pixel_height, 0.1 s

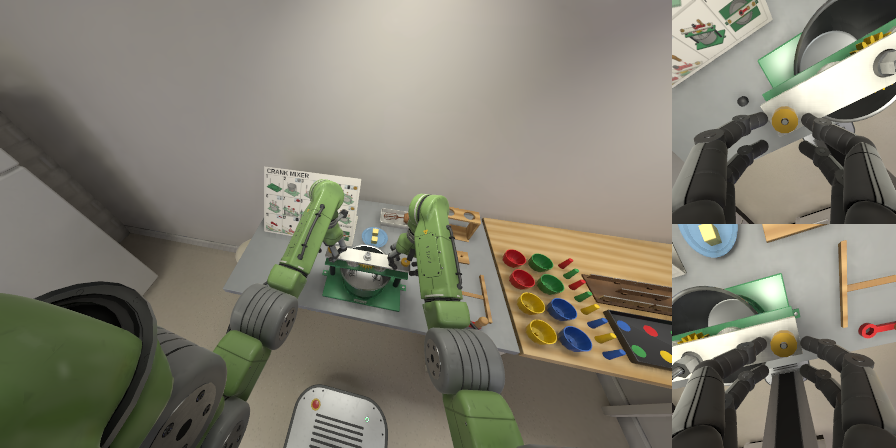R 224 638 380, 0 100 0, 91 0 -42, 37, tips 18 -26 147, 18 26 146, -18 26 146, -18 -26 147. L -25 637 435, 0 100 1, 74 0 -67, 37, tips 18 27 146, 18 -26 146, -18 -26 147, -18 26 147. Base. Camera 826, 0 75 66, 100 0 0

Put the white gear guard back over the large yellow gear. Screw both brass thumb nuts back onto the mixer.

R406265187500450500501i500500500m500500500r500500500 L330251187500450500499t500499500i500500500m500500500r500500500 B500500500
